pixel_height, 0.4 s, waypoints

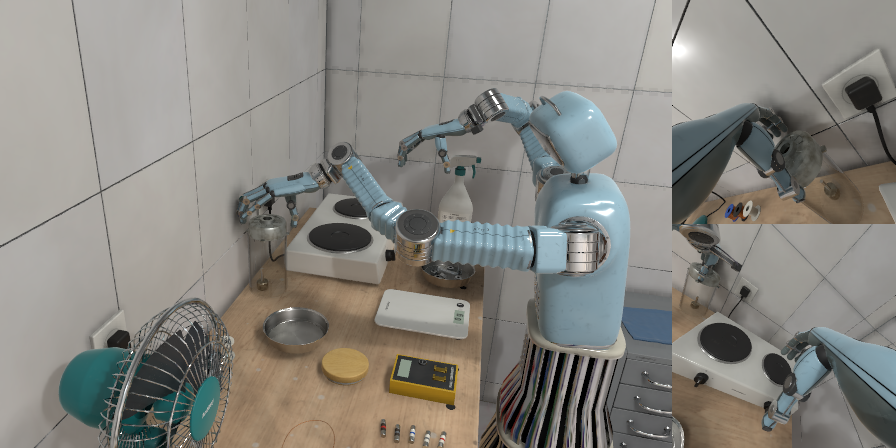R 263 494 1530, 0 100 0, -91 0 42, 108, tips 16 23 126, 25 155 127, 7 155 127, -11 156 122, -28 156 103. L -152 575 1307, -14 99 -2, 99 15 9, 108, tips 16 -27 126, 25 -151 127, 6 -152 127, -12 -152 123, -27 -154 105. Camera 777, 1 41 91, 100 -3 0

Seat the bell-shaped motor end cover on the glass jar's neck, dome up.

R423164283 L287205248500500499500t500500500i500500500m500499500r500500500l500500500
